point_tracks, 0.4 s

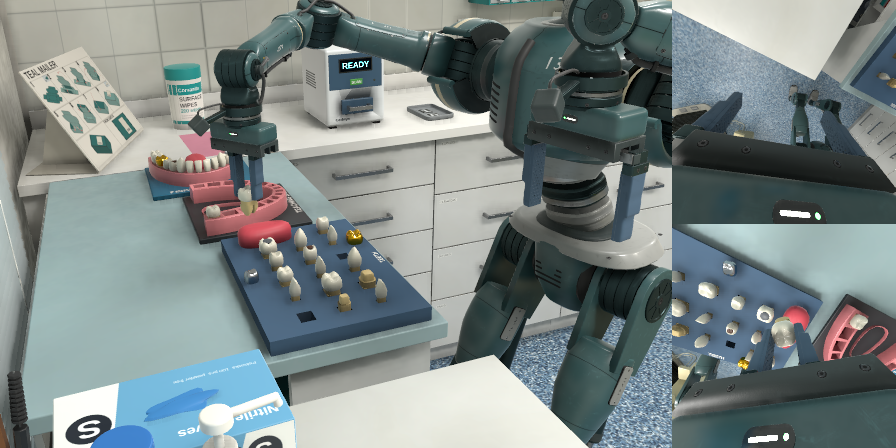R -152 -58 1139, 3 92 39, -84 -19 51, 28. L 261 -14 718, 3 92 40, -52 -32 79, 110. Base. Camera 530, -3 -92 -40
0: (241.4, 121.8, 1.092)
1: (258.0, 192.0, 1.126)
2: (236.6, 187.4, 1.151)
10: (586.7, 101.1, 0.671)
11: (528.8, 192.8, 0.770)
12: (625.4, 229.4, 0.667)
base: (0.000, 0.000, 0.000)

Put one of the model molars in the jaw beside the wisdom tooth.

0: (226.9, 110.8, 1.165)
1: (236.1, 176.2, 1.205)
2: (230.1, 173.5, 1.220)
10: (586.7, 100.8, 0.671)
11: (528.8, 192.6, 0.769)
12: (625.4, 229.1, 0.667)
